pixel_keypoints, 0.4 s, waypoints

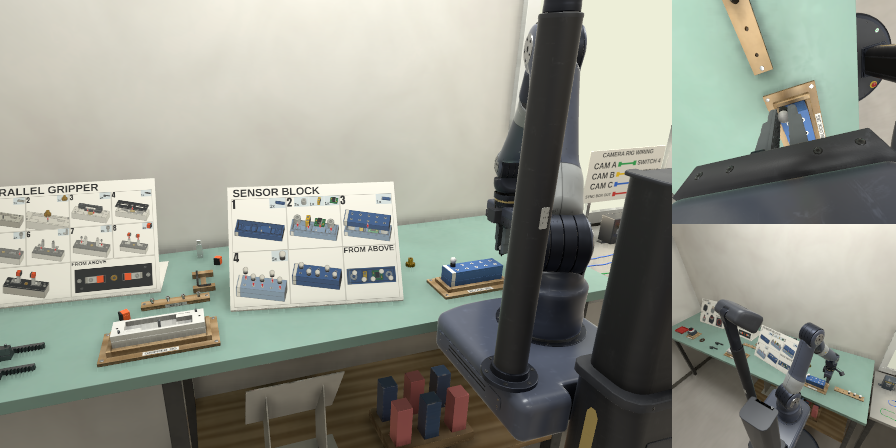R 440 62 1257, 1 94 34, 28 32 -90, 14. Base. Camera 586, -1 -94 -35

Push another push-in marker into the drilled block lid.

R642477466635542462640546472 B500500500
